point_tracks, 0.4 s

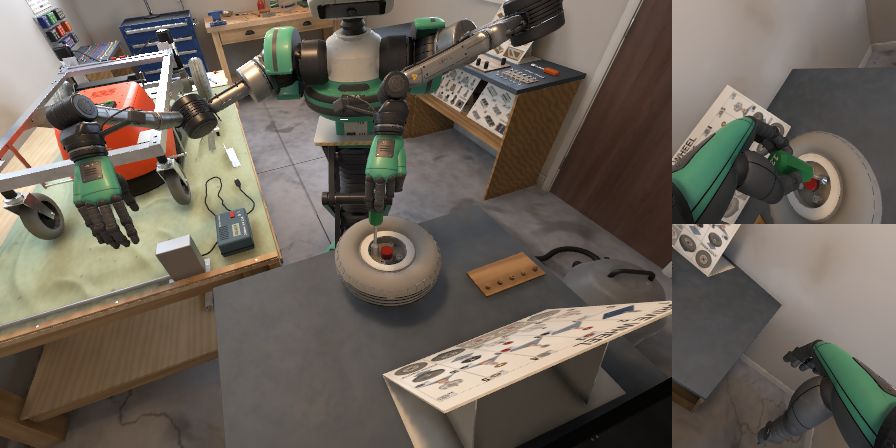R -418 -5 644, 7 72 68, 39 61 -69, 95, tips 15 -8 124, 21 102 126, 4 102 125, -12 103 122, -27 100 104. L 86 -50 672, 7 73 68, 21 -68 70, 22, tips 21 -28 124, 24 -65 125, 5 -64 125, -10 -43 56, -22 -42 51. Base. Camera 690, -7 -72 -69
0: (96.5, 171.9, 0.562)
1: (132.9, 204.7, 0.684)
2: (129.5, 238.9, 0.605)
3: (0.015, -0.008, 0.124)
4: (0.021, 0.102, 0.126)
5: (0.004, 0.102, 0.125)
6: (-0.012, 0.103, 0.122)
7: (-0.027, 0.100, 0.104)
10: (376.6, 150.0, 0.590)
11: (376.4, 193.7, 0.687)
12: (374.1, 206.0, 0.657)
13: (0.021, -0.028, 0.124)
14: (0.024, -0.065, 0.125)
15: (0.005, -0.064, 0.125)
16: (-0.010, -0.043, 0.056)
17: (-0.022, -0.042, 0.051)
base: (0.000, 0.000, 0.000)

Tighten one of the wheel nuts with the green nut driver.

0: (96.7, 171.6, 0.562)
1: (133.1, 204.5, 0.684)
2: (129.6, 238.7, 0.604)
3: (0.015, -0.009, 0.124)
4: (0.021, 0.102, 0.125)
7: (-0.028, 0.102, 0.104)
10: (376.8, 149.4, 0.590)
11: (376.7, 192.4, 0.689)
12: (374.0, 206.3, 0.655)
13: (0.021, -0.024, 0.124)
14: (0.024, -0.069, 0.125)
15: (0.005, -0.068, 0.125)
17: (-0.021, -0.041, 0.051)
